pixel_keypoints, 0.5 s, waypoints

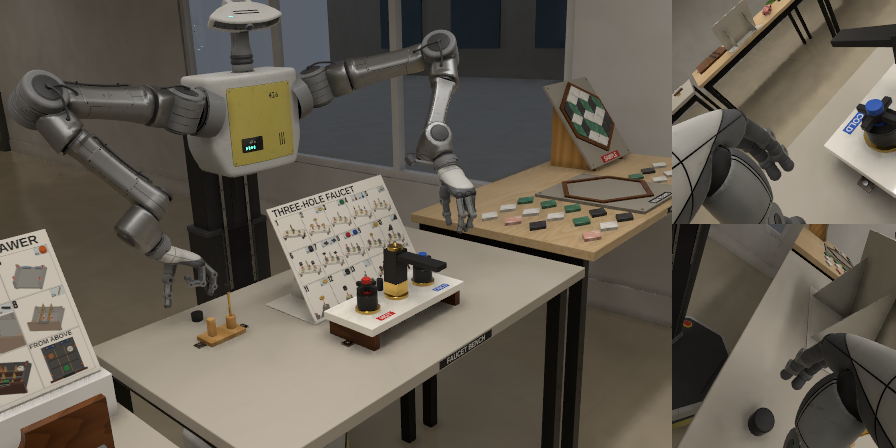R -362 174 1664, 6 95 31, 81 -22 54, 95, tips 9 -6 134, 26 107 136, 7 104 135, -11 43 71. L 309 -1 1758, 5 95 30, -46 -24 85, 46, tips 14 -20 134, 26 -82 136, 7 -82 135, -11 -44 71. Base. Camera 717, -6 -95 -30

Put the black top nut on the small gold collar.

R349541503340615509369602497t503519500i500480500m500480500r500500500 L617431500609494502626504498t500500500i500500500m500500500r500500500 B500500500
